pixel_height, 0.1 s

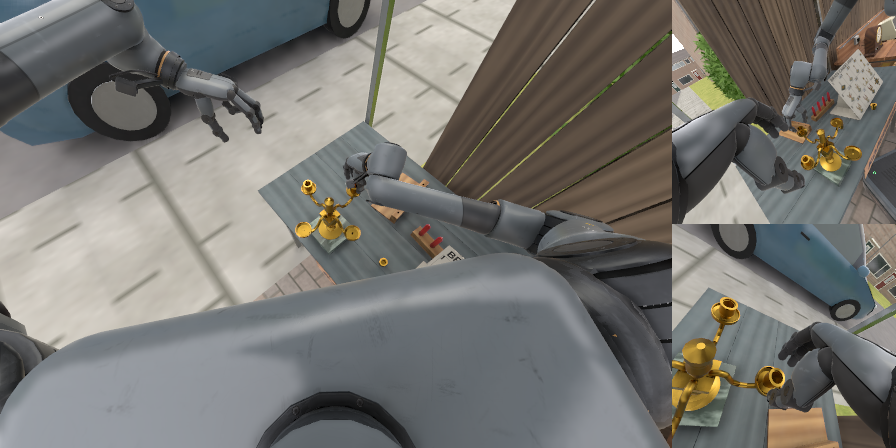R 60 598 411, 0 100 -4, -38 4 92, 46, tips 17 15 124, 26 78 124, 6 78 124, -13 40 67. L -223 387 410, 24 95 -21, -96 20 -19, 67, tips 17 -5 124, 27 -88 125, 6 -88 125, -13 -41 67. Base. Head -11 66. Camera 834, 0 91 41, 100 0 0

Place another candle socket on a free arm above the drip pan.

R359185255501510500499t501500500i500500500m500500500r500500500 L239130447500500500501t500500500i500500500m500500500r500500500 B500500500
